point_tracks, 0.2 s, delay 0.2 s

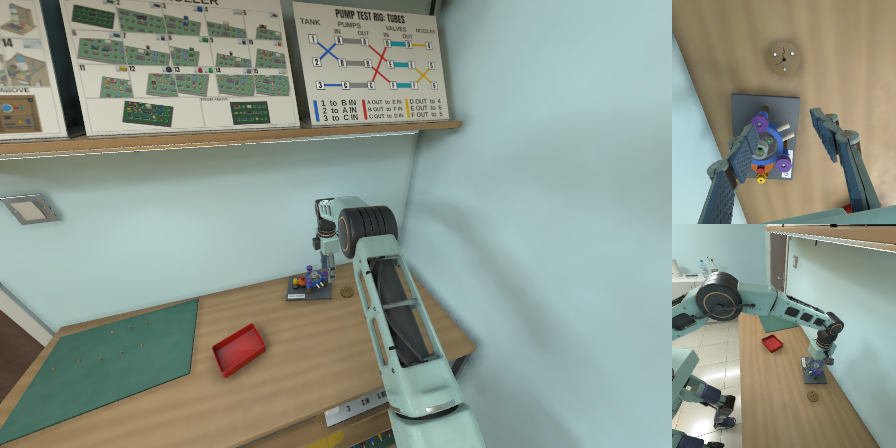R -33 187 890, 0 85 52, 37 48 -79, 70. Base. Camera 1536, 0 -85 -52
0: (326.2, 245.9, 0.828)
1: (323.0, 263.0, 0.926)
2: (330.8, 277.7, 0.855)
base: (0.000, 0.000, 0.000)

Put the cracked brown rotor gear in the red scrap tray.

0: (343.6, 251.2, 0.850)
1: (332.9, 271.3, 0.928)
2: (353.4, 277.6, 0.897)
